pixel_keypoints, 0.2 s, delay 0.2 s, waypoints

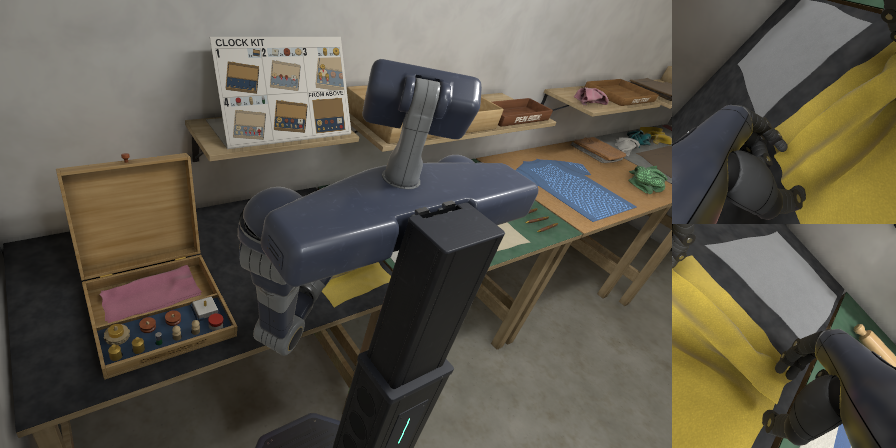R 125 94 1529, -17 79 59, -65 -54 53, 43, tips 15 18 124, 24 75 125, 6 76 125, -10 40 66, -21 39 60. L -44 135 1435, -16 78 60, 41 61 -68, 27, tips 15 -18 124, 15 -77 125, 6 -44 74, -10 -41 66, -22 -39 60. Base. Camera 996, 15 -79 -59

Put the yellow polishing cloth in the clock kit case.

R545498500542548502531534498t500500500i500500500m500500500r500500500l500501498 L491519500487569502482558497t500494500i500509500m501500500r500500500l501500500 B500500500
